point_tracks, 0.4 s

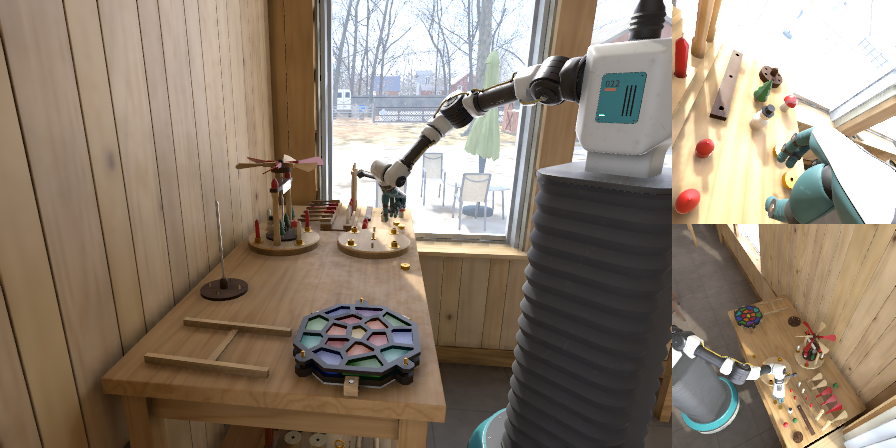R 209 -31 1615, 0 96 28, 53 -24 81, 43, tips 15 18 124, 23 76 125, 6 76 125, -10 40 66, -22 39 60. Base. Camera 489, 0 -96 -29
0: (390.2, 184.4, 1.581)
1: (385.5, 216.9, 1.589)
2: (392.6, 213.2, 1.641)
3: (0.015, 0.018, 0.124)
4: (0.023, 0.076, 0.125)
5: (0.006, 0.076, 0.125)
6: (-0.010, 0.040, 0.066)
7: (-0.022, 0.039, 0.060)
base: (0.000, 0.000, 0.000)

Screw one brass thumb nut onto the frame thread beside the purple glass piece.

0: (395.4, 184.8, 1.633)
1: (389.5, 216.0, 1.645)
2: (398.8, 212.9, 1.690)
3: (0.015, 0.017, 0.124)
5: (0.006, 0.077, 0.125)
